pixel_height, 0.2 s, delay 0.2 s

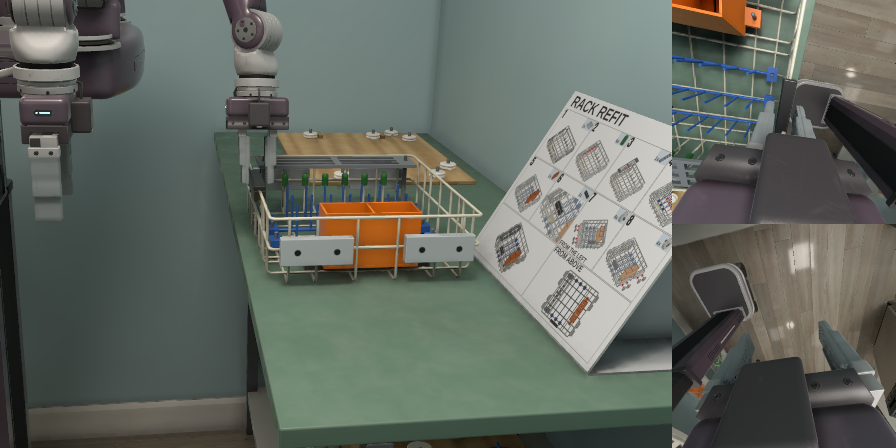R -313 286 940, 0 100 0, 18 0 -98, 94. L -110 346 1296, 3 98 -20, -98 0 -18, 28. Base. Camera 459, 1 31 95, 100 -4 0

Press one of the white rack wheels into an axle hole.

R099180173497493509426 L254134171507499501524 B500500500
